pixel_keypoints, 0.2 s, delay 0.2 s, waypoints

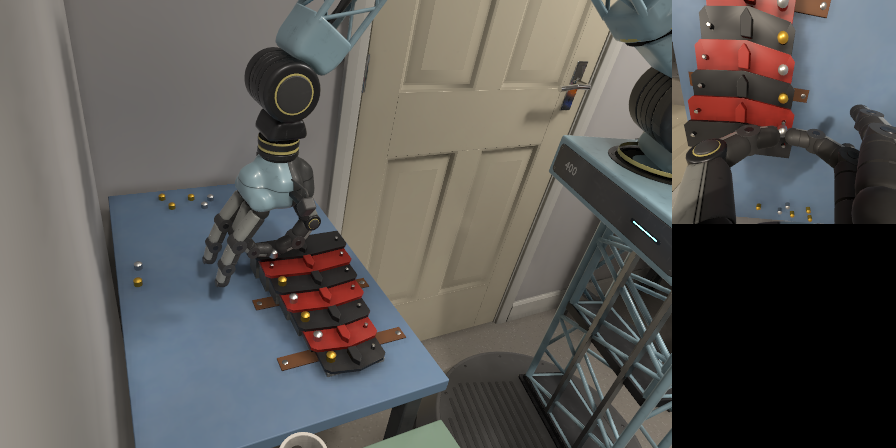R -105 45 790, -12 83 54, -86 19 -47, 5, tips 0 -17 159, 30 95 176, 0 12 160, -30 95 176. Camera 555, 11 -83 -54

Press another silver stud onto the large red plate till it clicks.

R439448503441541502429545505t500507496i500500500m500489494r500500500
